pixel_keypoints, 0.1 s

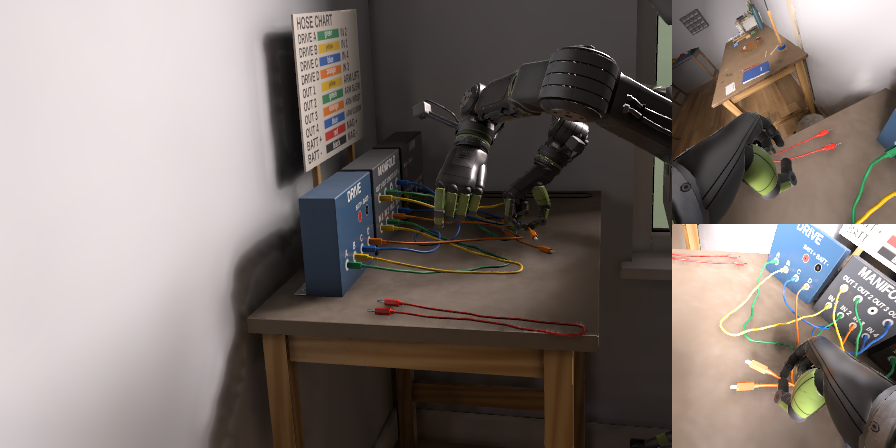R 391 16 1659, 9 99 6, -100 9 -2, 0, tips 17 37 107, 19 50 108, 7 45 63, -10 43 56, -22 42 51. L 178 4 1364, -15 93 33, 30 -27 91, 9, tips 18 -30 106, 18 -65 108, 7 -43 74, -10 -40 66, -22 -39 59. Base. Camera 504, -7 -96 -26

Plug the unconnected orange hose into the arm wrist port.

R682420502691507501680507502t502518489i503485489m500500501r500500500l500500500 L618400500605498502602507498t499500500i500500499m500500500r500500500l500500500 B500500500
